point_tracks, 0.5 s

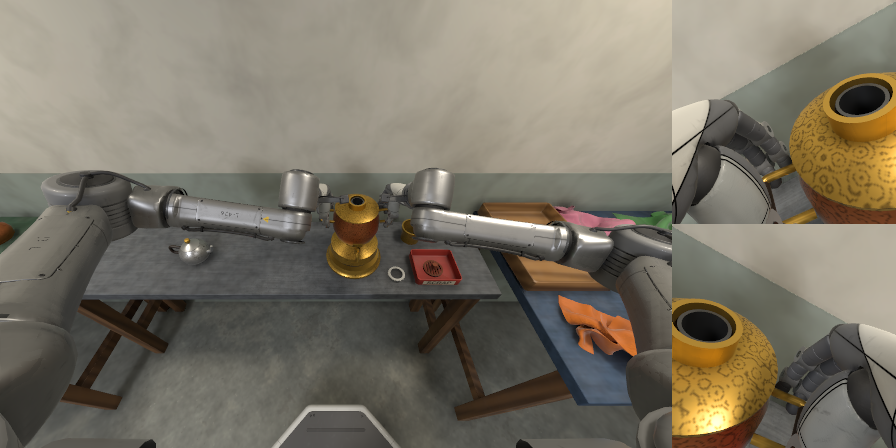R 144 -25 697, -17 63 76, 0 -77 64, 41, tips 14 21 134, 25 82 136, 6 76 135, -11 73 131. L -24 -23 696, 17 63 76, 0 77 -64, 42, tips 14 -22 134, 25 -83 135, 6 -78 136, -11 -75 131. Base. Head 0 46. Camera 683, 0 -69 -72
0: (398.9, 183.9, 0.606)
1: (385.0, 222.5, 0.677)
2: (382.3, 207.1, 0.716)
3: (0.014, 0.021, 0.134)
4: (0.025, 0.082, 0.136)
5: (0.006, 0.076, 0.135)
6: (-0.011, 0.073, 0.131)
10: (317.8, 184.7, 0.604)
11: (326.7, 223.2, 0.676)
12: (327.0, 207.4, 0.716)
13: (0.014, -0.022, 0.134)
14: (0.025, -0.083, 0.135)
15: (0.006, -0.078, 0.136)
16: (-0.011, -0.075, 0.131)
base: (0.000, 0.000, 0.000)
head: (0.000, 0.800)

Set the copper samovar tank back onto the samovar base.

0: (397.4, 190.6, 0.620)
1: (383.8, 225.8, 0.696)
2: (381.7, 214.2, 0.725)
3: (0.010, 0.040, 0.130)
4: (0.024, 0.069, 0.133)
5: (0.006, 0.070, 0.133)
10: (318.3, 191.1, 0.618)
11: (326.9, 226.3, 0.694)
12: (327.3, 214.3, 0.725)
13: (0.011, -0.041, 0.130)
14: (0.024, -0.071, 0.133)
15: (0.006, -0.072, 0.134)
